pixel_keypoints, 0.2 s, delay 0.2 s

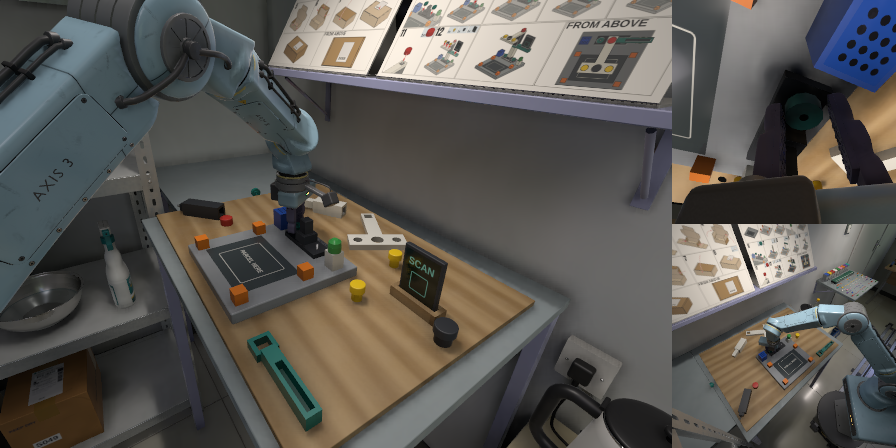R -92 5 717, -4 90 44, 32 -41 86, 31. Camera 392, 5 -89 -44

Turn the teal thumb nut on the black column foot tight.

R455421506448505514462496497
